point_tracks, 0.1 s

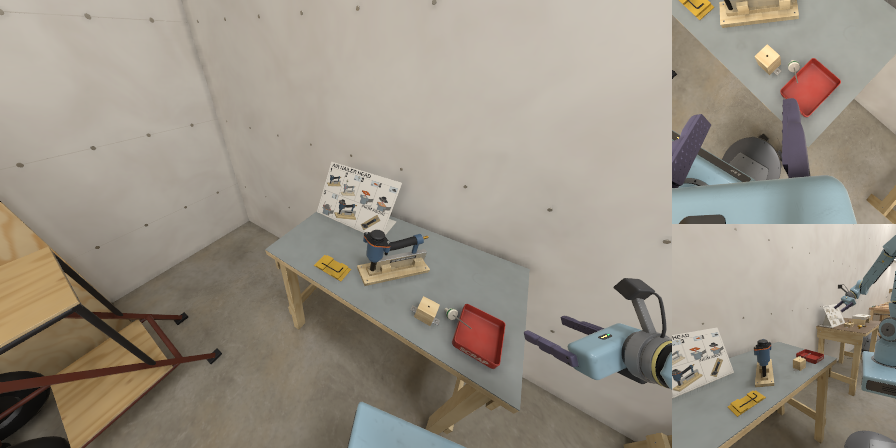R 429 184 413, -14 -2 99, 95 -28 13, 72. Camera 1582, 0 -78 -63
0: (673.8, 364.7, 0.294)
1: (546.6, 331.2, 0.407)
2: (587.5, 314.5, 0.419)

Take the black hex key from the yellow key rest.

0: (636.4, 344.5, 0.314)
1: (522.9, 321.4, 0.421)
2: (557.8, 301.2, 0.440)
